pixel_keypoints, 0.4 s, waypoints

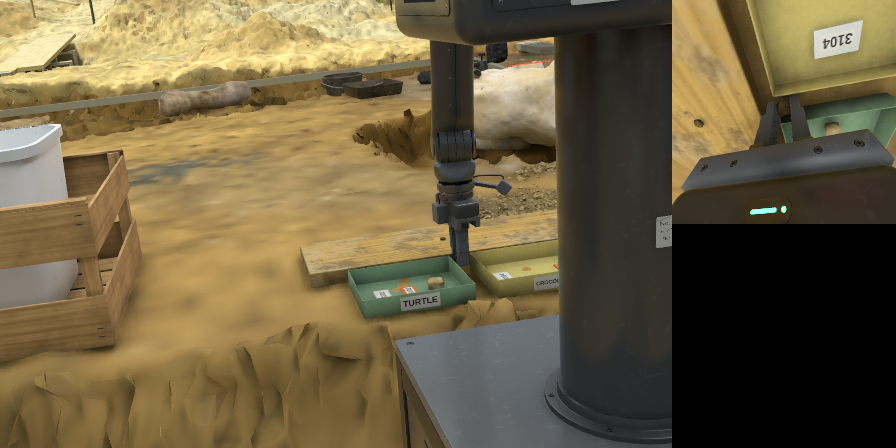R 239 64 1475, 10 96 28, 22 25 -94, 18. Camera 531, -10 -95 -28

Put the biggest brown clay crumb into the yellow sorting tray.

R617428491618515490625522494
